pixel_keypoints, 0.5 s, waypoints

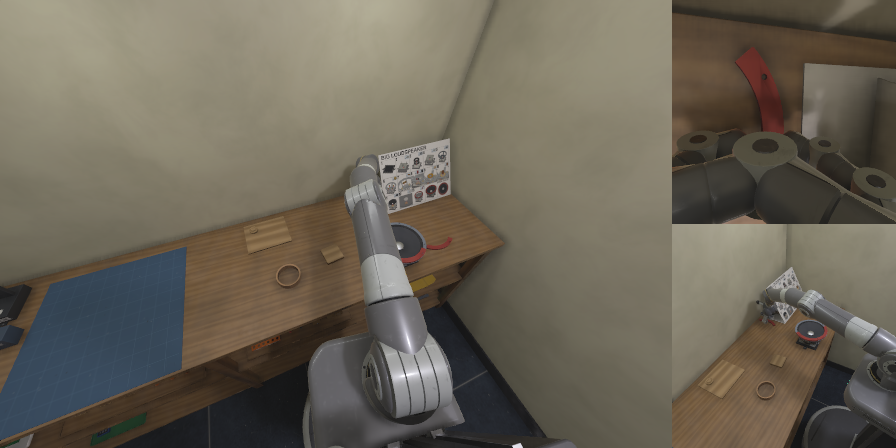R 182 -149 1222, 17 35 92, 90 -45 0, 20, tips 0 -37 169, 30 -52 60, 0 6 176, -30 -54 58. Base. Camera 864, 0 -66 -75

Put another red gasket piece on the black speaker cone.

R532440500530459500535456500t500508499i500501498m500498498r500501498 B500500500
